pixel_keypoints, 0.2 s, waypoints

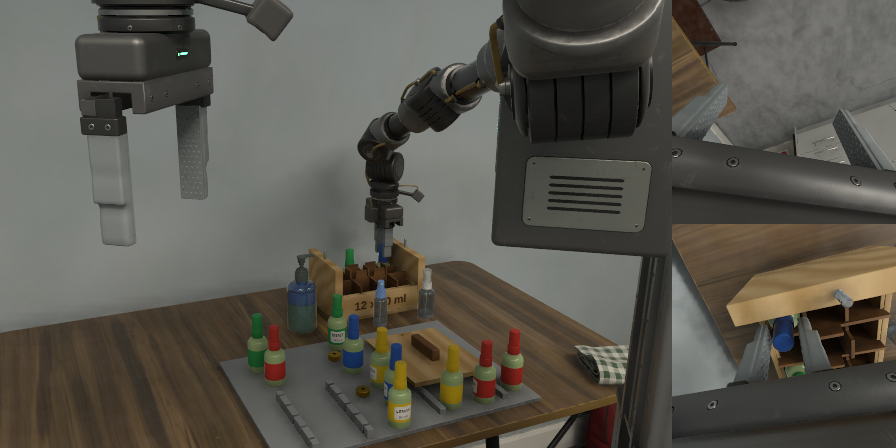R 115 62 1774, 0 96 29, 40 27 -87, 29. L -128 -15 530, 0 96 29, -23 29 -93, 110. Base. Camera 1441, 0 -96 -29

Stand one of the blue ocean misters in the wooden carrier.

R547465500 L312214500 B500500500
